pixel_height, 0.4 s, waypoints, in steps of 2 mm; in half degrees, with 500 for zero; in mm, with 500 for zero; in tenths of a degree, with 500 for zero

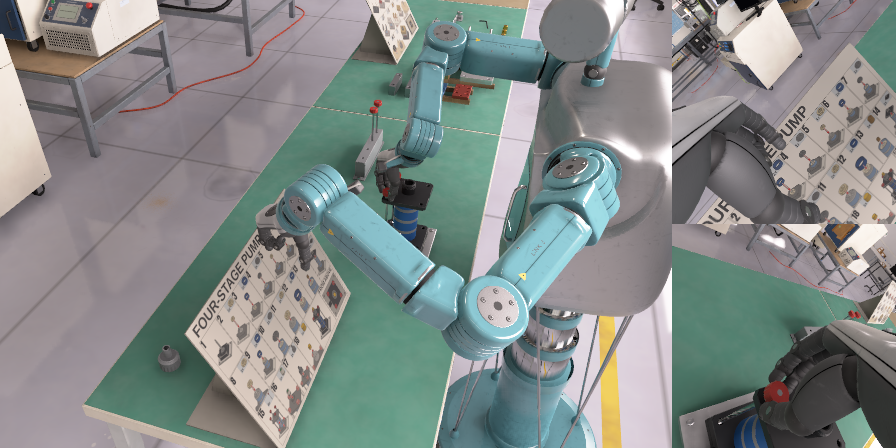R 124 794 1141, 0 100 0, -33 0 94, 19, tips 16 30 125, 24 63 125, 6 63 125. L -82 675 782, 9 99 11, 79 0 -61, 44, tips 15 -6 124, 15 -87 125, 6 -44 74. Base. Camera 1783, 0 62 79, 100 0 0

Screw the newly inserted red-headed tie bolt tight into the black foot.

R387186499500426499509t500494500i500505500m500506500 L286252554500500500499t500500500i500500500m500500500 B500500500
